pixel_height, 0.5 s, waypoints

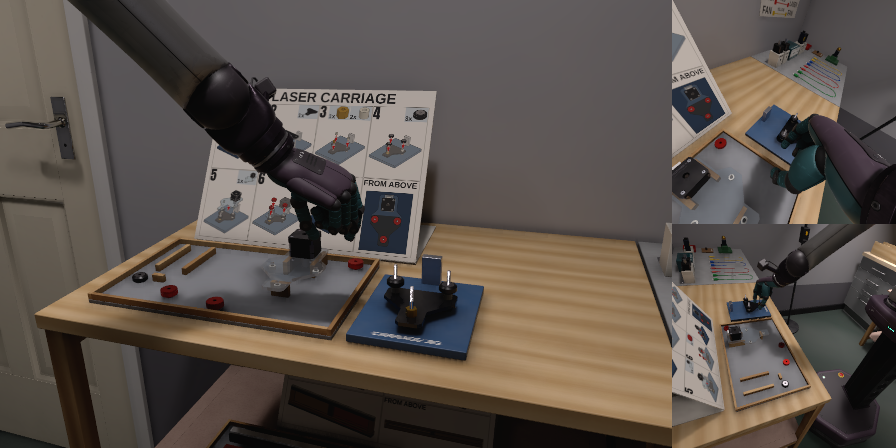R -13 271 741, 6 95 30, 99 -1 -16, 20, tips 15 23 124, 15 71 125, 7 44 74, -10 40 66, -21 39 59. Camera 388, -1 33 94, 100 2 0

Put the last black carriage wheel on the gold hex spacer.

R195232102504425504501t500500500i500499500m500499499r500500500l500500500
